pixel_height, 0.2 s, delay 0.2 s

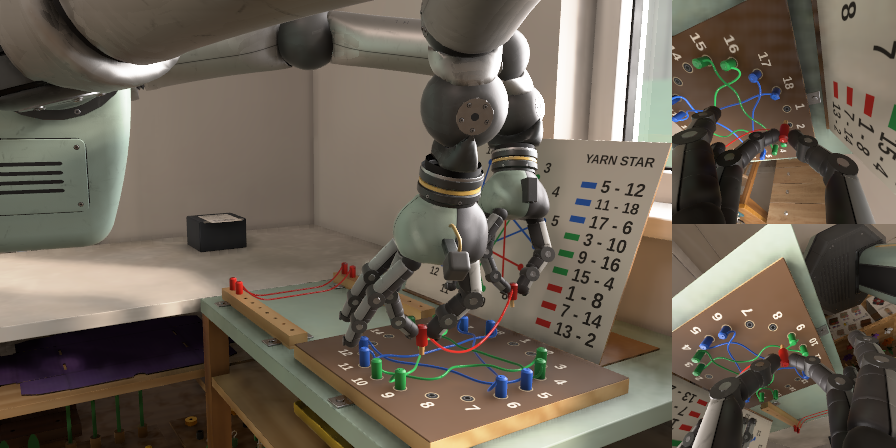R 92 213 617, -10 96 26, -99 -8 -9, 7, tips 0 -12 144, 23 78 145, 0 12 146, -23 78 145. L 234 212 786, -4 96 -27, 99 8 15, 7, tips 0 13 145, 23 -77 145, 0 -12 147, -23 -78 145. Base. Camera 313, 0 17 99, 100 0 0

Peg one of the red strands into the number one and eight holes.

R434351072500499499493t500510496i500500500m500486494r500500500 L515304073500499500493t500489496i500500500m500517493r500500500 B500500500
